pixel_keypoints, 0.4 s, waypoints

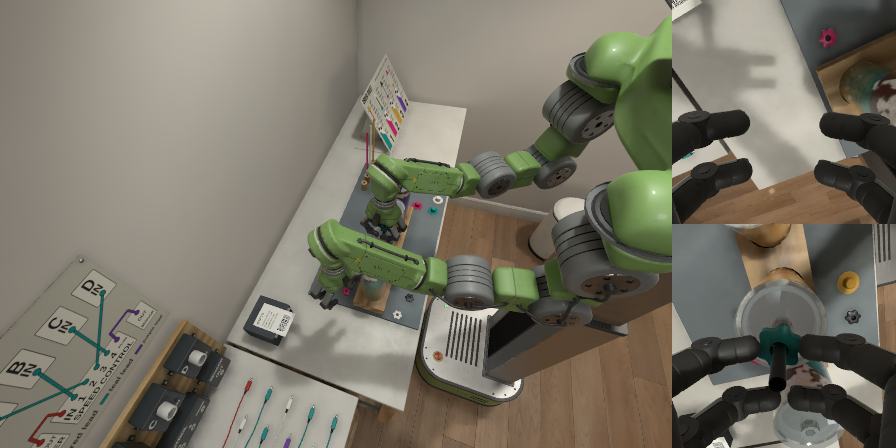R 138 28 912, 8 58 81, 84 40 -37, 22, tips 18 -22 131, 18 17 131, -18 10 128, -18 -10 128. L 8 184 831, 8 58 81, 73 -58 35, 42, tips 18 29 131, 18 -29 130, -18 -29 130, -18 29 130. Base. Camera 1022, -8 -58 -81

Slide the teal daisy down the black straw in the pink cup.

R547481518541514513549520519t500504498i500493497m500500500r500499500 L498569500511587502493612498t500500500i500500500m500500500r500500500 B500500500
